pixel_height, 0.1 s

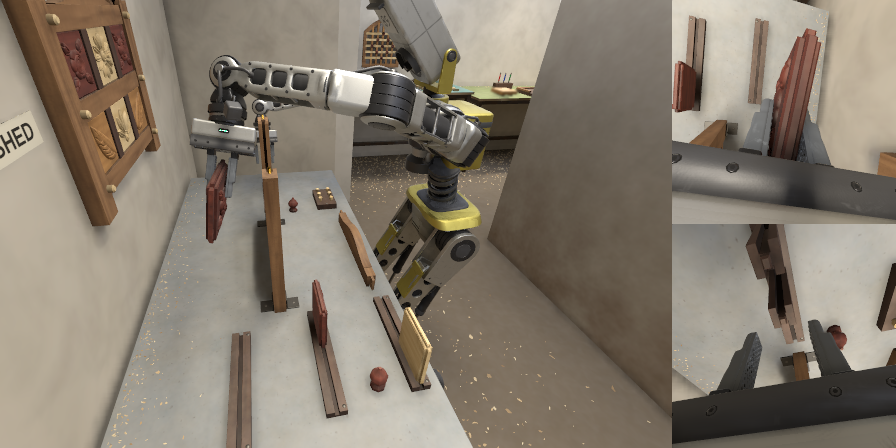R -278 535 1355, 5 97 -24, 98 0 21, 50. L -210 293 585, -10 88 -47, -98 -17 -11, 23. Base. Camera 695, 1 53 85, 100 -3 0

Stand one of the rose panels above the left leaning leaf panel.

R264159160 L226160441500499497478 B500500500
